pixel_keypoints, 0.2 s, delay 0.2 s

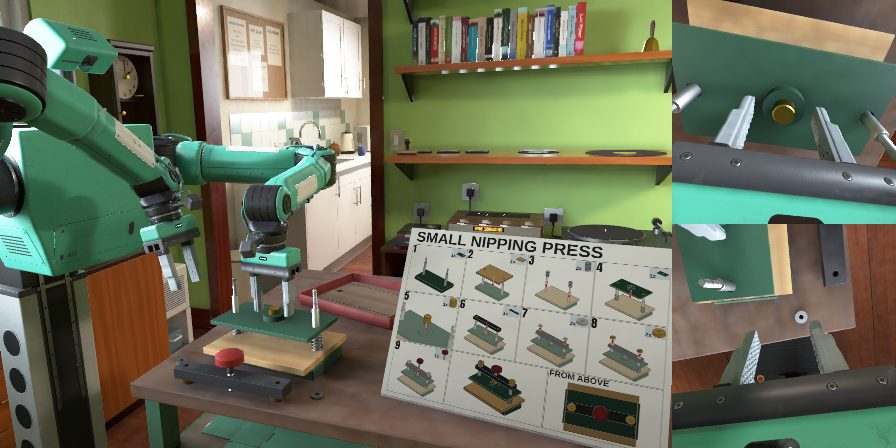R -296 110 1063, 27 96 10, -40 20 -90, 52. L -123 164 1067, 3 98 21, -88 -7 46, 60. Base. Camera 483, -3 -98 -21

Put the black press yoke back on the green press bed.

R331499486 L435506468424592473451604457 B500500500
